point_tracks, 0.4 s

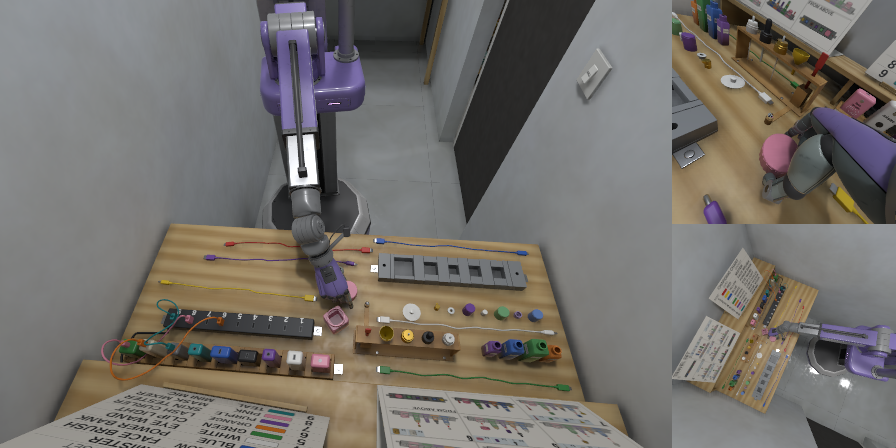R 28 190 927, 27 46 85, 27 81 -52, 35, tips 18 14 120, 15 92 122, 6 36 86, -8 31 77, -18 31 69. Base. Camera 891, -2 -55 -83
0: (333.4, 276.6, 0.825)
1: (342.2, 281.2, 0.941)
2: (347.7, 299.1, 0.913)
3: (0.018, 0.014, 0.120)
4: (0.015, 0.092, 0.122)
5: (0.006, 0.036, 0.086)
6: (-0.008, 0.031, 0.077)
7: (-0.018, 0.031, 0.069)
base: (0.000, 0.000, 0.000)

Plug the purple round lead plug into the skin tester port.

0: (333.8, 273.5, 0.815)
1: (342.4, 278.0, 0.932)
2: (348.6, 297.7, 0.900)
3: (0.015, 0.010, 0.121)
4: (0.016, 0.086, 0.122)
5: (0.006, 0.035, 0.085)
6: (-0.009, 0.031, 0.076)
7: (-0.018, 0.032, 0.070)
